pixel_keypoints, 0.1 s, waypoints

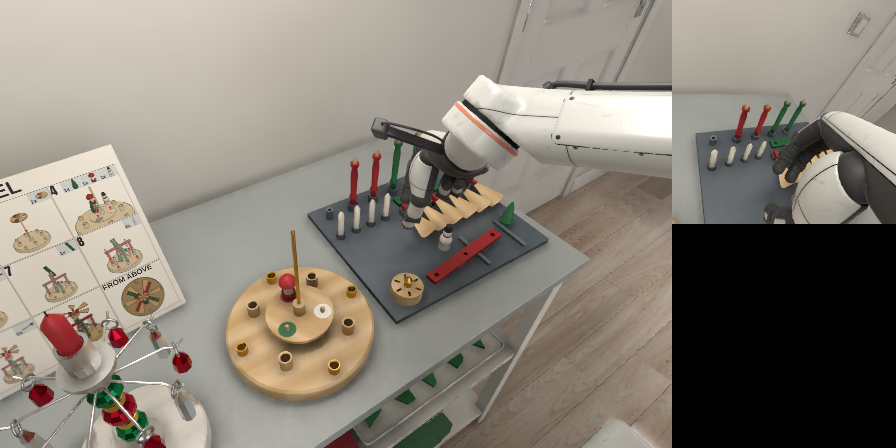R 131 -29 736, -19 68 71, 24 -67 70, 39, tips 21 36 176, 34 96 177, 8 96 178, -14 57 94, -30 55 84. Base. Camera 644, 1 -73 -68

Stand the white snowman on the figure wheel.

R624394547592484552609458543t500501500m500499500r500500500l500500500 B500500500
